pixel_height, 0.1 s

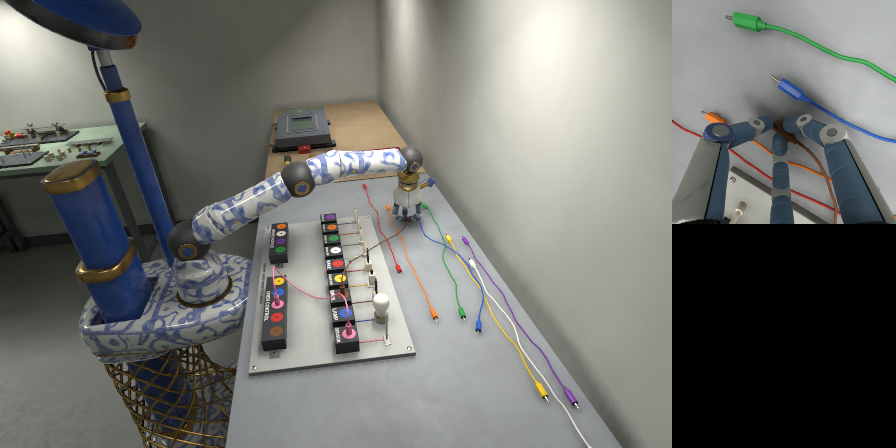R 182 684 1140, 1 95 31, -5 31 -95, 15, tips 0 -23 147, 12 1 145, -11 1 145. Base. Camera 702, -4 52 85, 100 7 0

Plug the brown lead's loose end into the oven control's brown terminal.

R406219011500500499485t500502499i481497490m520496489 B500500500
